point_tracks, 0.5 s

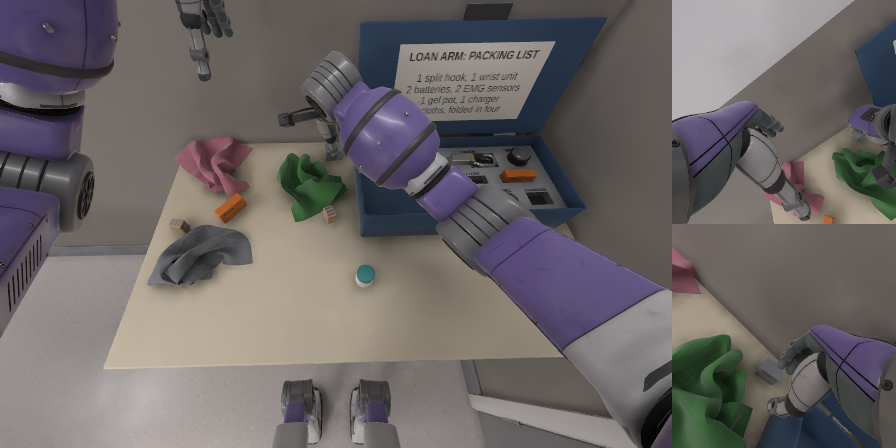R -9 -190 588, 14 48 87, -15 -86 50, 43, tips 15 18 125, 24 76 126, 7 76 126, -10 40 66. L -174 -252 361, 0 50 87, 0 87 -50, 96, tips 15 12 123, 21 -106 124, 4 -106 125, -13 -107 122. Base. Head 0 60. Camera 1284, 0 -50 -87
0: (321.7, 93.8, 0.484)
1: (333.2, 151.1, 0.572)
2: (329.3, 132.2, 0.604)
3: (0.015, 0.018, 0.125)
4: (0.024, 0.076, 0.126)
5: (0.007, 0.076, 0.126)
6: (-0.010, 0.040, 0.066)
10: (163.5, -84.0, 0.257)
11: (202.4, 69.5, 0.332)
12: (222.0, 26.9, 0.390)
13: (0.015, 0.012, 0.123)
14: (0.021, -0.106, 0.124)
15: (0.004, -0.106, 0.125)
16: (-0.013, -0.107, 0.122)
base: (0.000, 0.000, 0.000)
head: (-0.001, 1.049)

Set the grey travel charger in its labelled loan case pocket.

0: (320.3, 94.7, 0.545)
1: (330.8, 146.2, 0.634)
2: (327.3, 129.1, 0.665)
6: (-0.010, 0.040, 0.065)
10: (163.5, -83.7, 0.257)
11: (202.4, 69.6, 0.332)
12: (222.0, 27.1, 0.390)
